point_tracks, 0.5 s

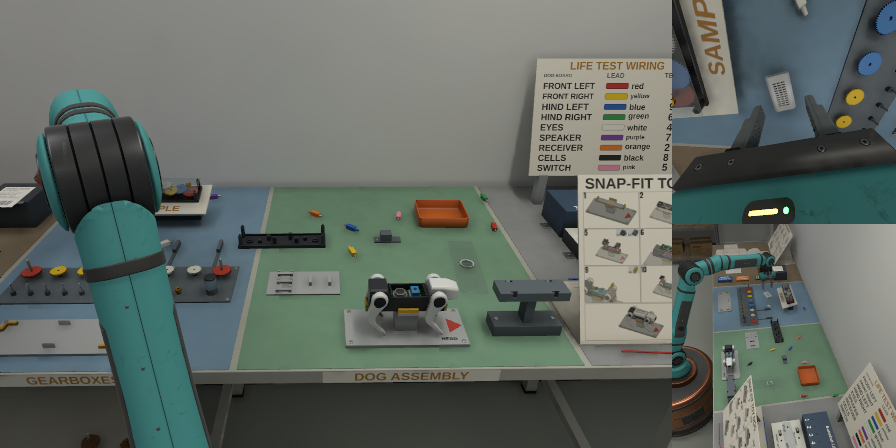R -531 -27 1135, 0 88 48, 33 46 -83, 57. Camera 616, 0 -87 -48
0: (89.4, 161.7, 1.077)
1: (102.9, 203.9, 1.167)
2: (100.9, 218.6, 1.103)

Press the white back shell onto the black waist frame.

0: (89.9, 177.5, 1.100)
1: (102.9, 217.7, 1.190)
2: (101.3, 232.9, 1.126)
